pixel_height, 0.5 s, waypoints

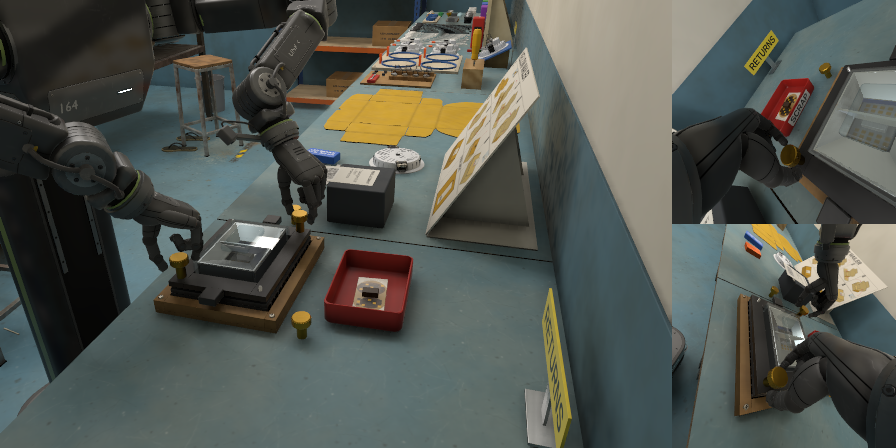R -224 396 637, -1 100 -1, 80 1 60, 21, tips 12 16 104, 13 63 106, 5 36 62, -8 34 55, -18 32 50. L -60 394 773, 0 100 0, -75 0 66, 21, tips 12 -16 105, 13 -62 105, 5 -37 62, -8 -34 54, -18 -33 48. Base. Camera 473, 0 47 88, 100 1 0

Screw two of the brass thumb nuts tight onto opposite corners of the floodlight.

R177257078502381500500t500499500m500500500r499500500l500500500 L299213078500382500501t500501500i500500500m500499500r500500500l501500502 B500500500
